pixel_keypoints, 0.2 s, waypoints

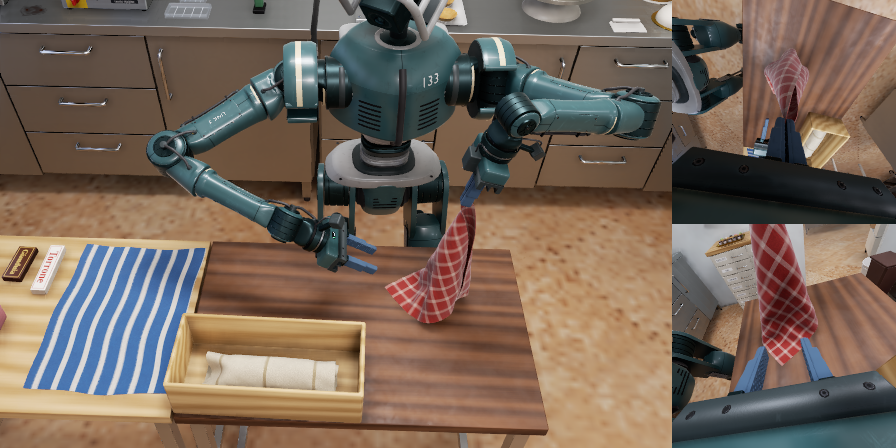R 75 76 1368, 86 36 36, -2 72 -69, 46. L 256 -49 1220, -27 66 70, -3 72 -69, 1. Base. Camera 1171, 1 -70 -72

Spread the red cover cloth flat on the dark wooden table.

L656393500630465502629457498 B500500500
